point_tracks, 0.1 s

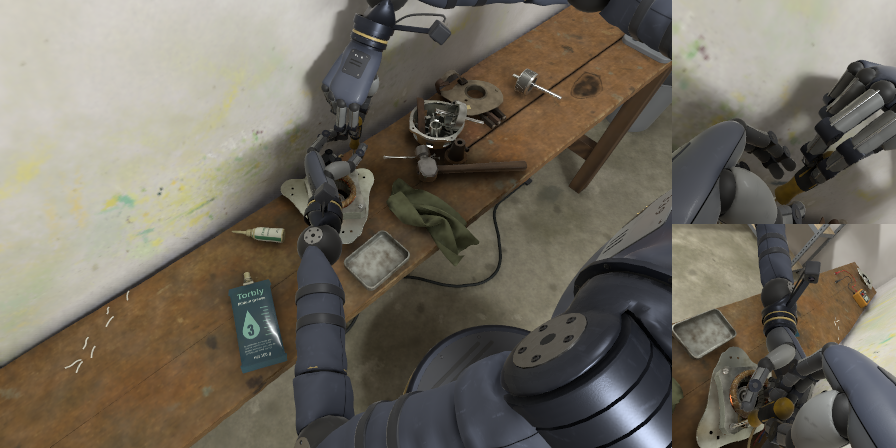R 34 -177 803, -1 47 88, -52 75 -41, 14, tips 15 31 124, 24 61 125, 7 59 125, -10 43 56, -22 42 51. L 28 -152 840, 67 -60 43, 74 60 -32, 29, tips 14 -24 125, 24 -68 125, 6 -69 125, -10 -40 66, -21 -39 59. Base. Camera 783, -3 -53 -85
0: (357.8, 70.7, 0.697)
1: (359.3, 116.6, 0.810)
2: (349.5, 129.5, 0.796)
3: (0.015, 0.031, 0.124)
4: (0.024, 0.061, 0.125)
5: (0.007, 0.059, 0.125)
6: (-0.010, 0.043, 0.056)
7: (-0.022, 0.042, 0.051)
10: (304.9, 177.3, 0.789)
11: (360.4, 148.1, 0.832)
12: (340.5, 133.7, 0.848)
13: (0.014, -0.024, 0.125)
14: (0.024, -0.068, 0.125)
15: (0.006, -0.069, 0.125)
16: (-0.010, -0.040, 0.066)
17: (-0.021, -0.039, 0.059)
base: (0.000, 0.000, 0.000)

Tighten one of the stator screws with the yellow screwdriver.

0: (359.6, 70.7, 0.698)
1: (360.2, 120.5, 0.806)
2: (351.2, 125.7, 0.800)
3: (0.016, 0.040, 0.121)
4: (0.023, 0.055, 0.124)
5: (0.006, 0.056, 0.124)
6: (-0.010, 0.044, 0.056)
7: (-0.021, 0.041, 0.051)
10: (305.4, 177.3, 0.789)
11: (360.9, 148.2, 0.833)
12: (340.9, 133.7, 0.848)
13: (0.015, -0.025, 0.125)
14: (0.024, -0.069, 0.125)
15: (0.006, -0.068, 0.125)
16: (-0.010, -0.040, 0.065)
